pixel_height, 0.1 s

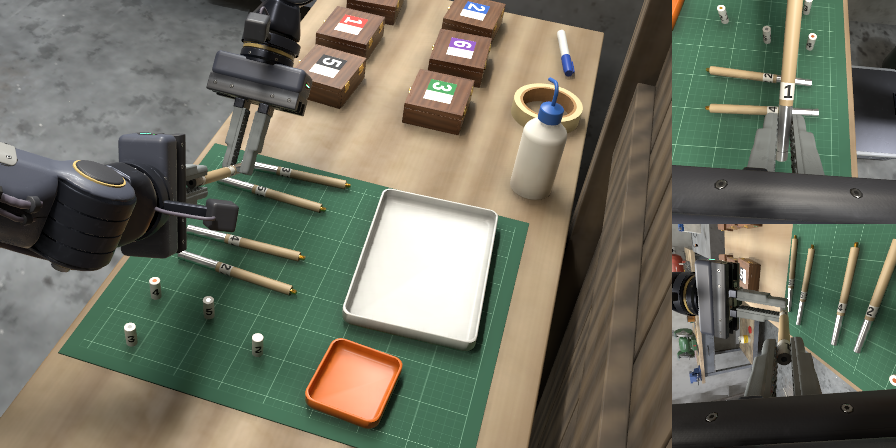R -110 567 691, 27 50 82, 3 85 -53, 11. L -74 627 804, -21 74 -64, -95 0 32, 11. Camera 717, 4 66 75, 100 -6 0

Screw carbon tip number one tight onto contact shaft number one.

R193181150500500500519 L238161091500500500489
